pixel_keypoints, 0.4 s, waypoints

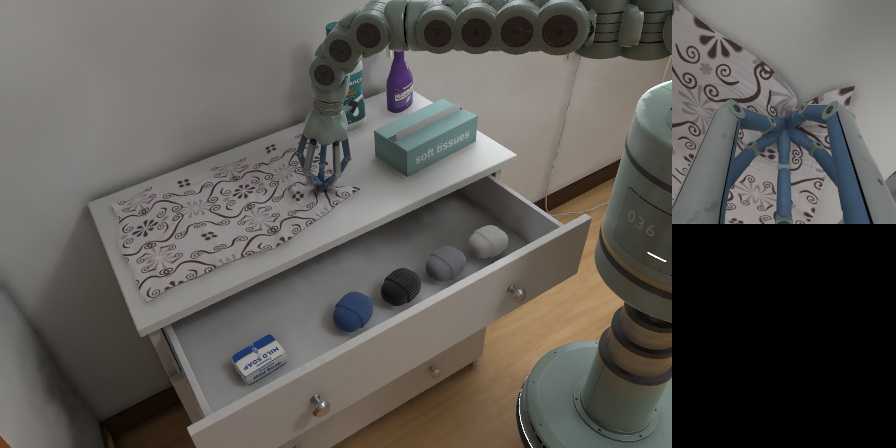R -34 -90 1247, -9 71 69, -3 70 -72, 0, tips 0 -8 190, 10 -3 189, 4 5 189, -2 3 187, -5 -2 188. Camera 923, -9 -75 -65

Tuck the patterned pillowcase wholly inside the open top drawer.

R485339451480393472477428436t500534480i452516468m472461469r525465472l543514471
